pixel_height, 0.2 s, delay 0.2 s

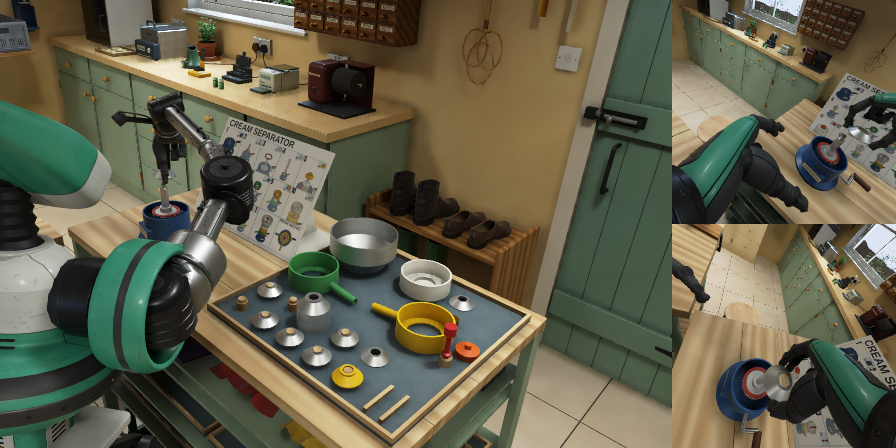R -410 543 1312, -1 100 -2, -30 1 96, 52, tips 15 13 124, 23 80 126, 6 80 125, -10 41 61, -21 40 55. L -608 567 1259, 81 57 11, 14 -1 -99, 96, tips 15 12 123, 23 -106 124, 6 -106 125, -10 -40 66, -21 -39 60. Base. Camera 738, 2 45 89, 100 -5 0

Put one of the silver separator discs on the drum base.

R162177175501506499485t500504501i500497500m500498500r500500501l501500500 L078186171t500500500i499500500m500500500r500500500l501500500 B500500500
